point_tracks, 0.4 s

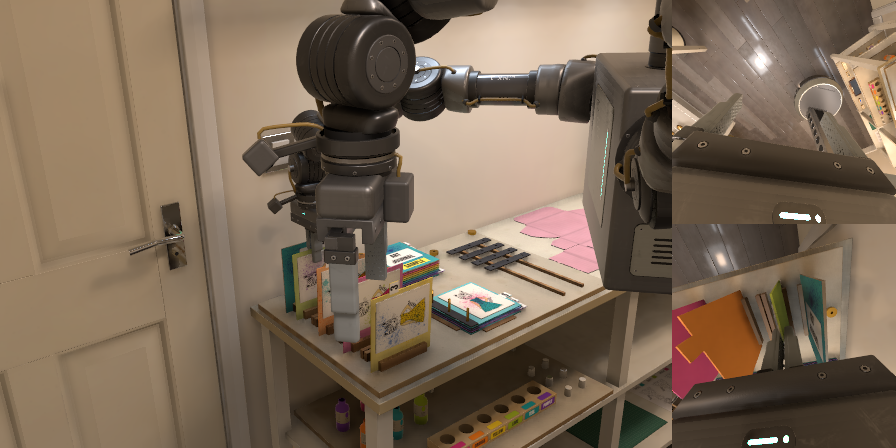R -46 71 1470, 5 94 35, -58 -26 77, 4. L 24 64 604, 4 93 35, 25 -35 90, 110. Base. Camera 1521, -4 -93 -35
0: (311.0, 203.7, 1.428)
1: (317.1, 256.4, 1.461)
2: (311.1, 253.2, 1.479)
10: (357.8, 166.4, 0.561)
11: (376.0, 264.3, 0.662)
12: (344.6, 328.8, 0.545)
base: (0.000, 0.000, 0.000)

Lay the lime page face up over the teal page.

0: (310.6, 182.8, 1.412)
1: (316.3, 236.3, 1.447)
2: (311.3, 233.8, 1.462)
10: (357.9, 166.3, 0.561)
11: (376.0, 264.2, 0.662)
12: (344.6, 328.7, 0.545)
